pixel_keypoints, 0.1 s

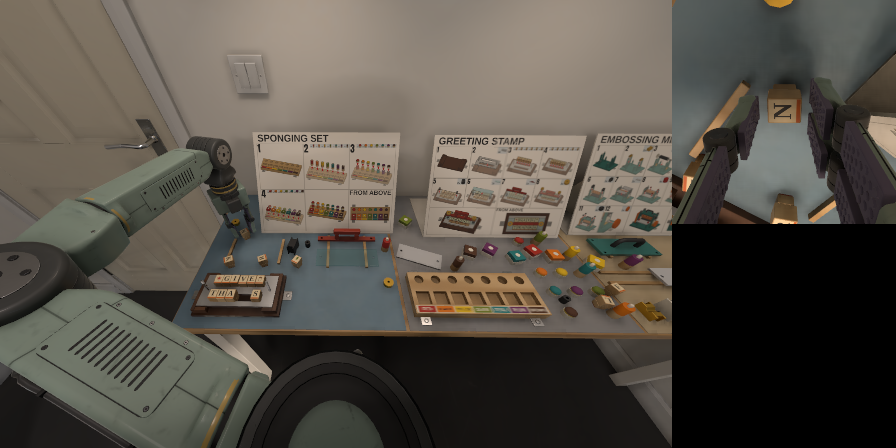R -283 12 680, 0 70 71, 79 -44 43, 35. Base. Head 0 46. Camera 540, 0 -70 -72

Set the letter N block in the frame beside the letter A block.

R393459503398512502415500502 B500500500
